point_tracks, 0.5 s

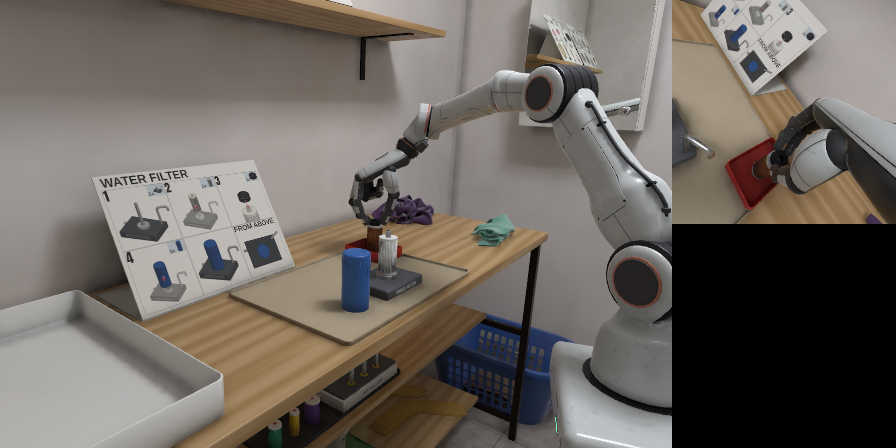R 104 -17 1307, -1 97 25, -99 -5 16, 25, tips 22 42 177, 33 88 178, 9 88 178, -14 58 85, -30 58 76. Base. Camera 1240, 2 -97 -25
0: (374.6, 172.9, 1.277)
1: (381.6, 217.2, 1.304)
2: (365.2, 216.4, 1.311)
3: (0.022, 0.042, 0.177)
4: (0.033, 0.088, 0.178)
5: (0.009, 0.088, 0.178)
6: (-0.014, 0.058, 0.085)
7: (-0.030, 0.058, 0.076)
base: (0.000, 0.000, 0.000)

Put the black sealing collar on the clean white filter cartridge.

0: (377.9, 151.8, 1.225)
1: (382.3, 198.2, 1.252)
2: (370.9, 197.7, 1.257)
3: (0.022, 0.052, 0.174)
4: (0.032, 0.082, 0.176)
5: (0.009, 0.083, 0.176)
6: (-0.015, 0.059, 0.080)
7: (-0.030, 0.059, 0.072)
